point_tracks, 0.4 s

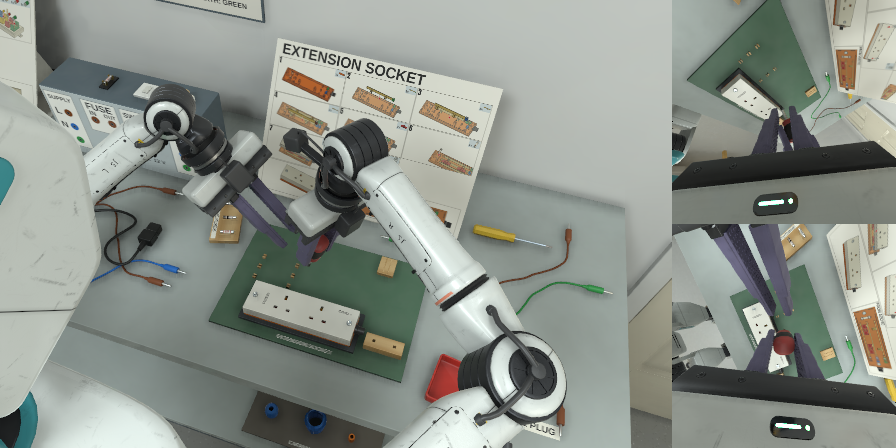R -34 40 838, -22 49 84, 74 -48 47, 35. L -83 14 855, 54 64 55, 64 -74 23, 20. Camera 821, 3 -63 -78
0: (329.7, 209.5, 0.737)
1: (300.3, 257.0, 0.825)
2: (326.8, 239.6, 0.851)
10: (235.7, 181.3, 0.789)
11: (291.8, 222.7, 0.859)
12: (275.5, 241.1, 0.850)

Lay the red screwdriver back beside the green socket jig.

0: (365.9, 204.5, 0.751)
1: (330.9, 255.0, 0.832)
2: (343.1, 235.7, 0.859)
10: (267.1, 185.0, 0.787)
11: (314.1, 228.2, 0.865)
12: (305.4, 246.9, 0.841)
